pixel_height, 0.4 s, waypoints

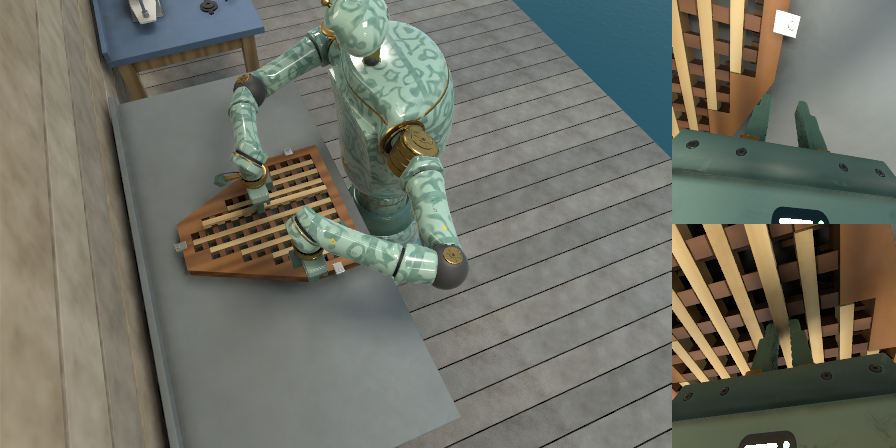R -204 1029 678, -2 100 -1, -37 0 93, 15. L -50 976 452, 0 100 0, 37 0 -93, 30. Base. Camera 1080, 1 86 52, 100 -1 0

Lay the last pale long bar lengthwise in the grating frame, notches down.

R259207041500500498485 L310271104500500500500 B500500500
